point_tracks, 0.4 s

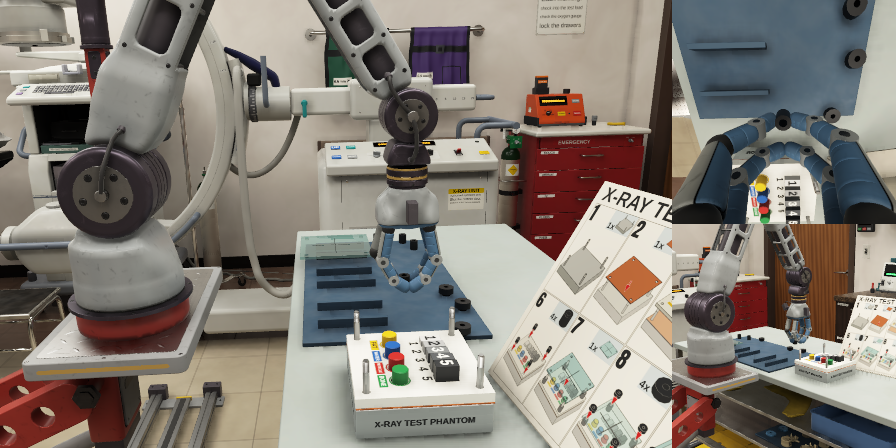R 109 86 836, 3 96 27, 100 -4 4, 11, tips 19 -14 146, 18 13 146, -18 6 144, -18 -5 143. Base. Camera 405, -3 -96 -26
0: (405.8, 203.4, 0.804)
1: (395.4, 279.6, 0.835)
2: (415.7, 278.6, 0.837)
3: (0.019, -0.014, 0.146)
4: (0.018, 0.013, 0.146)
5: (-0.018, 0.006, 0.144)
6: (-0.018, -0.005, 0.143)
base: (0.000, 0.000, 0.000)

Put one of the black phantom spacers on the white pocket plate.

0: (390.5, 212.0, 0.684)
1: (383.2, 300.6, 0.715)
2: (398.3, 299.9, 0.716)
3: (0.019, -0.002, 0.141)
4: (0.018, -0.003, 0.139)
5: (-0.018, -0.003, 0.139)
6: (-0.018, 0.004, 0.139)
